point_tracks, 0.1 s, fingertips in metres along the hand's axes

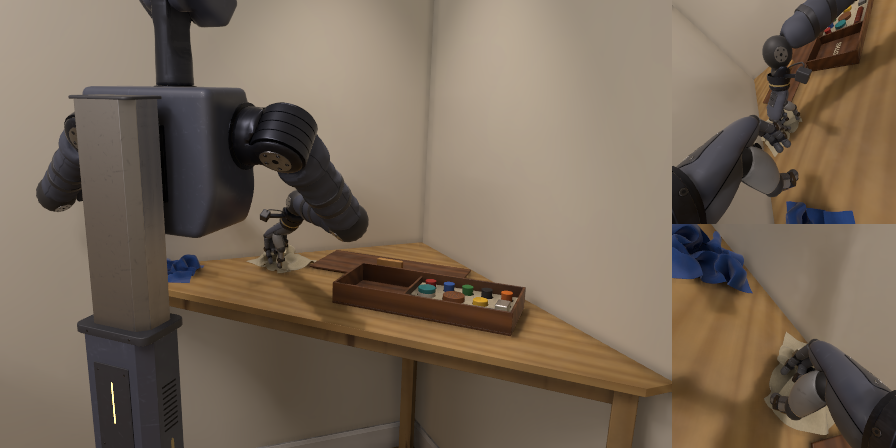R -181 112 1744, -1 97 24, -63 -19 75, 18, tips 15 24 124, 15 70 125, 6 44 74, -10 40 66, -22 39 60. L -334 -13 1646, -1 97 23, -93 8 -37, 34, tips 15 -22 124, 24 -72 125, 6 -72 125, -10 -40 66, -21 -39 60. Base. Camera 550, 1 -97 -24
0: (273.4, 221.5, 1.715)
1: (277.5, 262.4, 1.730)
2: (270.4, 259.3, 1.758)
3 thumb: (0.015, 0.024, 0.124)
4 index: (0.015, 0.070, 0.125)
5 middle: (0.006, 0.044, 0.074)
6 ring: (-0.010, 0.040, 0.066)
7 little: (-0.022, 0.039, 0.060)
10: (214.3, 175.7, 1.618)
11: (206.2, 218.9, 1.636)
12: (225.6, 217.5, 1.656)
13 thumb: (0.015, -0.022, 0.124)
14 index: (0.024, -0.072, 0.125)
15 middle: (0.006, -0.072, 0.125)
16 ring: (-0.010, -0.040, 0.066)
17 little: (-0.021, -0.039, 0.060)
base: (0.000, 0.000, 0.000)

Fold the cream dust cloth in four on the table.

0: (273.1, 223.6, 1.716)
1: (277.2, 264.4, 1.730)
2: (270.1, 261.3, 1.759)
3 thumb: (0.015, 0.023, 0.124)
6 ring: (-0.010, 0.040, 0.065)
7 little: (-0.021, 0.039, 0.060)
14 index: (0.024, -0.072, 0.126)
15 middle: (0.006, -0.071, 0.125)
17 little: (-0.021, -0.039, 0.059)
